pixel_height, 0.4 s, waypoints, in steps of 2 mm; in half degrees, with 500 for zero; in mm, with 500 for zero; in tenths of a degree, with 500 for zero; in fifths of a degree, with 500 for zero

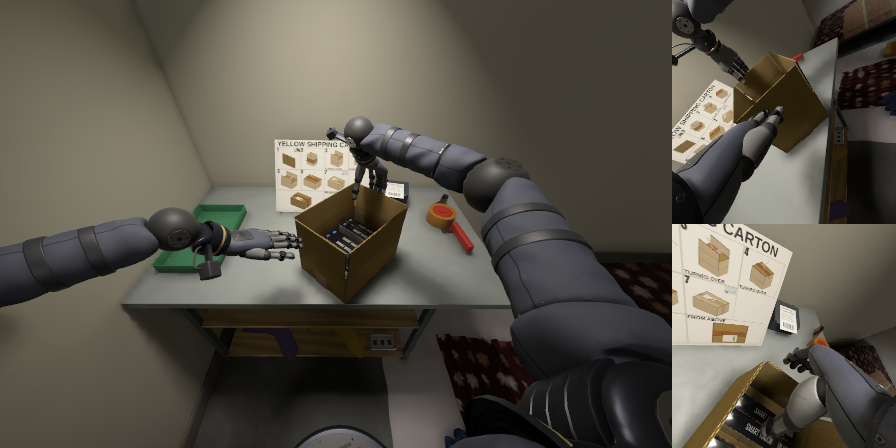R 92 402 616, -10 99 -13, 64 16 75, 90, tips 15 -6 124, 21 99 125, 4 99 125, -13 99 122, -28 100 105. L -170 443 336, 5 100 4, -78 6 -62, 30, tips 56 -104 74, 27 -143 97, 4 -153 102, -18 -145 97, -39 -121 88. Base. Head -19 41. Camera 1397, 0 66 75, 100 0 0

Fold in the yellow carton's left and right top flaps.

R362190497501500500500t501501500i500500500m500500500r500500500l500500500 L268269475501503500501t500500500i500500500m500500500r500500500l500498497 B500500500
